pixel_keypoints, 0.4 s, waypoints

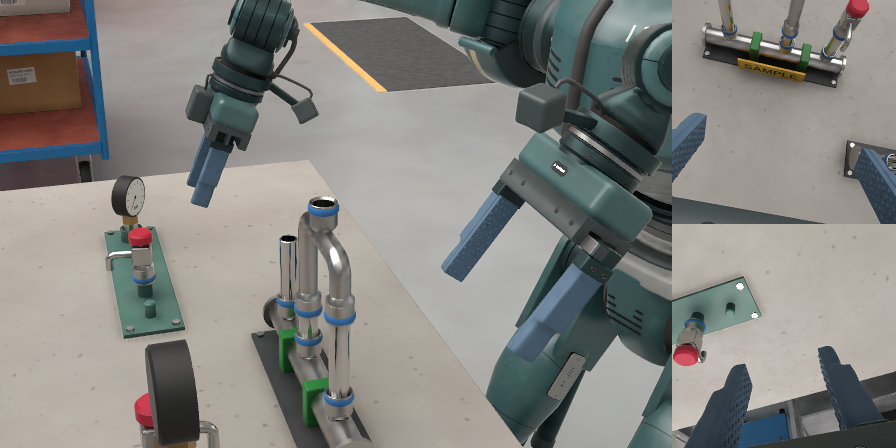R -162 -44 1136, -38 88 29, 22 39 -90, 50. L 115 56 709, -58 79 19, -28 -41 87, 110. Base. Camera 669, 1 -90 -43

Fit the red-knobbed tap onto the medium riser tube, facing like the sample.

R289340590291456596291487602 L754418500 B500500500
